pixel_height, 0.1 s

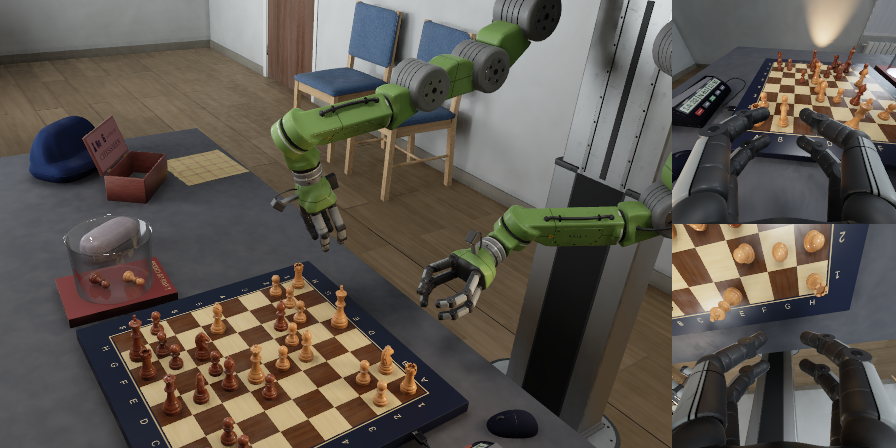R 16 656 1166, 28 95 13, -43 0 90, 36, tips 18 -26 147, 18 26 146, -18 26 146, -18 -26 146. L 226 694 997, -73 37 -58, -62 0 78, 32, tips 18 24 146, 18 -24 147, -18 -24 147, -18 24 146. Camera 838, 3 47 88, 100 -5 0

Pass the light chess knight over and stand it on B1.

done
